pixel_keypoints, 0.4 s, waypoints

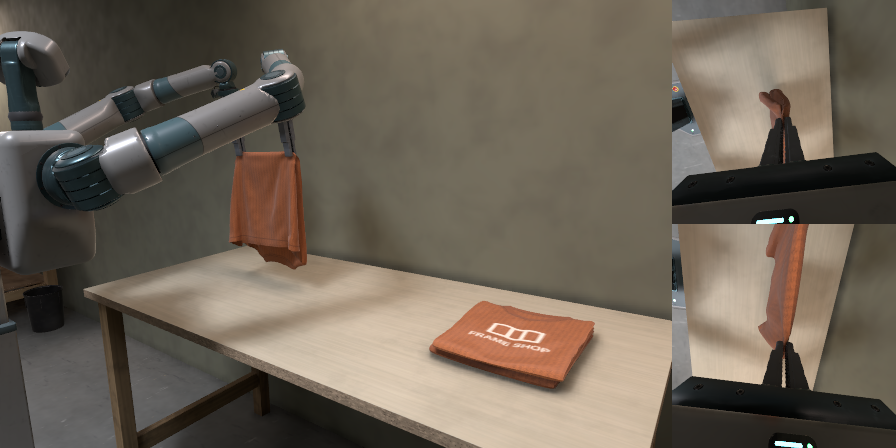R -139 -219 1465, 14 94 32, 62 -34 71, 6. L -318 -241 1610, 14 94 32, 62 -34 71, 4. Base. Camera 503, -3 -98 -19

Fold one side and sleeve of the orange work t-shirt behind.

R447332500452392502456390498 L397337500406390498403391502 B496557500
